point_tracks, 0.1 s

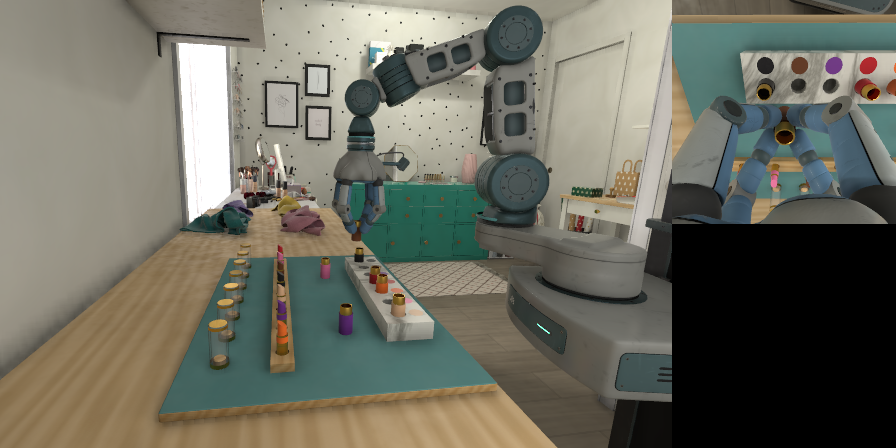R 46 2 772, -3 98 20, -59 14 -80, 16, tips 0 -17 157, 18 0 158, 0 19 157, -18 0 157. Base. Camera 282, 2 -98 -20
0: (358.7, 168.4, 0.748)
1: (360.5, 222.6, 0.787)
2: (351.6, 225.0, 0.758)
3: (0.000, -0.017, 0.157)
4: (0.018, 0.000, 0.158)
5: (0.000, 0.019, 0.157)
6: (-0.018, 0.000, 0.157)
base: (0.000, 0.000, 0.000)

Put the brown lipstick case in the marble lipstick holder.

0: (365.6, 171.7, 0.735)
1: (365.8, 227.2, 0.767)
2: (360.7, 228.8, 0.750)
3: (0.000, -0.007, 0.153)
4: (0.002, 0.000, 0.150)
5: (0.000, 0.005, 0.150)
6: (-0.002, 0.000, 0.150)
base: (0.000, 0.000, -0.001)
